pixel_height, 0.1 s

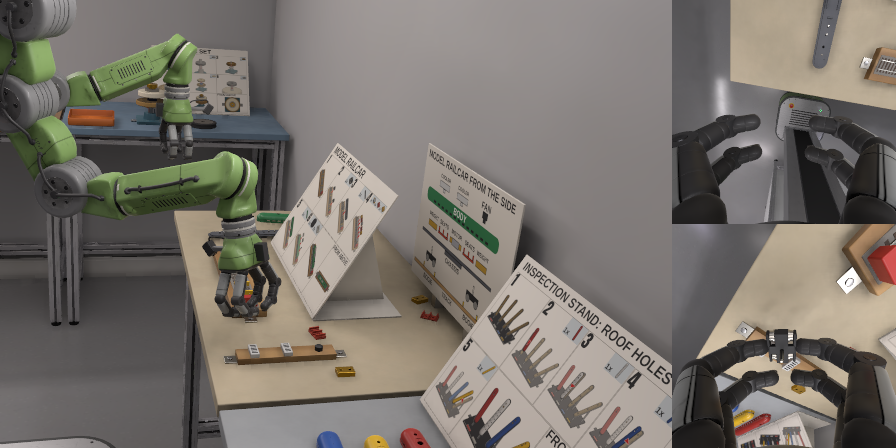R -93 615 1228, 22 97 -13, 53 0 85, 24, tips 18 -21 131, 18 18 130, -18 14 129, -18 -14 129. L -353 493 1806, 0 100 0, 41 0 -91, 47, tips 18 32 131, 18 -31 130, -18 -31 130, -18 31 130. Base. Camera 681, 3 33 94, 100 -9 0

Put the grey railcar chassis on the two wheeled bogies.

R253314065500500500485t500502499i500496498m500500500r500500500 L175157188500500500501t500500499i500500500m500500500r500500500 B500500500
